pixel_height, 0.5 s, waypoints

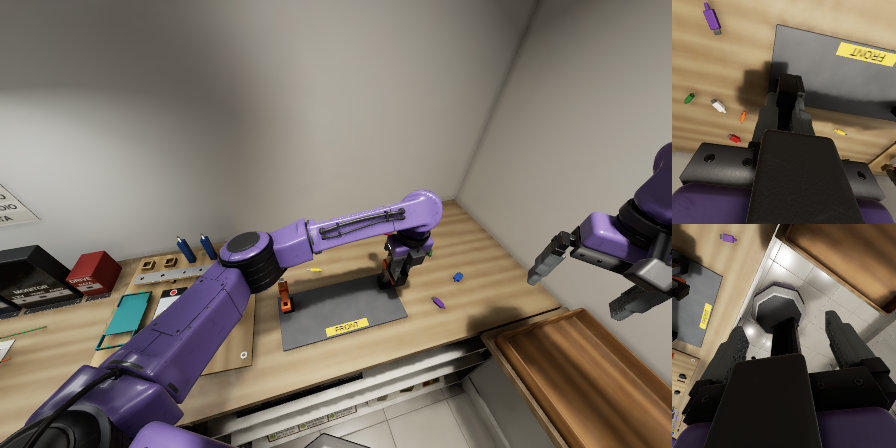R 363 325 197, 0 100 0, 84 0 -55, 94. L 167 518 378, -1 100 4, -96 0 -27, 18. Base. Camera 683, 0 69 73, 100 0 0

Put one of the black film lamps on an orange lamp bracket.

R574289357 L399268163500501500515 B500500500
